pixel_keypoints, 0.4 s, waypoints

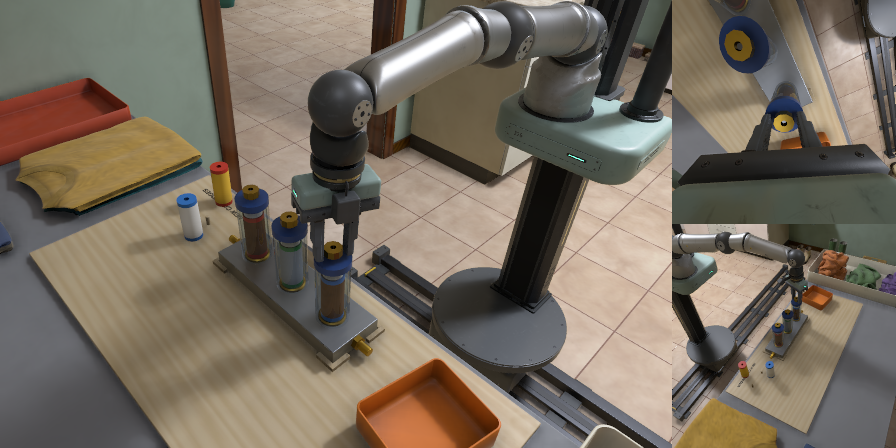R -4 35 758, -4 80 60, 93 -19 31, 35. Base. Camera 688, 1 -78 -63

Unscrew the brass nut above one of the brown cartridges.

R500428500478529519515541481
